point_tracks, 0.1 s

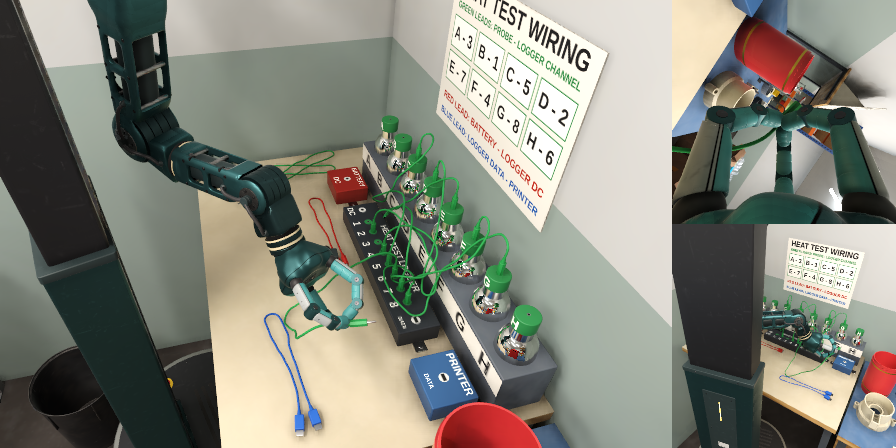R 22 150 741, 64 70 -32, 21 -55 -81, 0, tips 0 -10 137, 4 3 134, -9 5 138. Base. Camera 797, 1 -76 -65
0: (300.4, 264.5, 0.779)
1: (347.9, 325.4, 0.750)
2: (351.0, 320.2, 0.733)
3: (0.000, -0.010, 0.137)
4: (0.004, 0.003, 0.134)
5: (-0.009, 0.005, 0.138)
base: (0.000, 0.000, 0.000)

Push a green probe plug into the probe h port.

0: (308.2, 265.9, 0.766)
1: (361.6, 324.6, 0.743)
2: (370.4, 311.8, 0.722)
3: (0.000, 0.010, 0.120)
4: (-0.015, -0.008, 0.115)
5: (0.016, -0.009, 0.112)
